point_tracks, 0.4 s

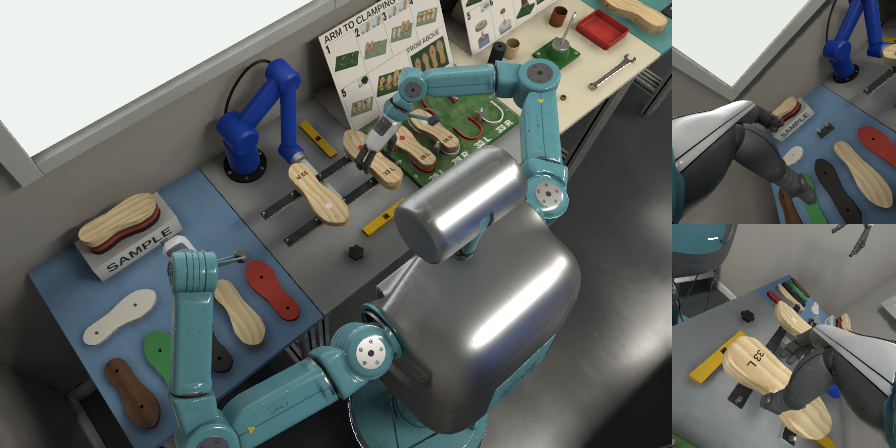R 107 -164 1469, 0 49 87, -77 55 -31, 64, tips 15 7 124, 21 87 126, 4 85 126. L -279 92 1109, 0 48 87, 64 67 -37, 96, tips 15 12 123, 21 -106 124, 4 -106 125. Base. Camera 1345, 0 -48 -88
0: (379.9, 130.1, 1.364)
1: (388.5, 151.0, 1.482)
2: (364.2, 168.0, 1.456)
3: (0.015, 0.007, 0.124)
4: (0.021, 0.087, 0.126)
5: (0.004, 0.085, 0.126)
10: (176.8, 242.2, 1.004)
11: (208.5, 291.7, 1.087)
12: (176.1, 249.7, 1.130)
13: (0.015, 0.012, 0.123)
14: (0.021, -0.106, 0.124)
15: (0.004, -0.106, 0.125)
base: (0.000, 0.000, 0.000)

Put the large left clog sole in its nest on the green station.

0: (379.6, 133.5, 1.375)
1: (386.2, 155.2, 1.491)
2: (365.8, 169.4, 1.469)
3: (0.015, 0.013, 0.124)
4: (0.021, 0.081, 0.126)
5: (0.004, 0.076, 0.126)
10: (176.9, 242.3, 1.003)
11: (208.5, 291.7, 1.087)
12: (176.1, 249.7, 1.130)
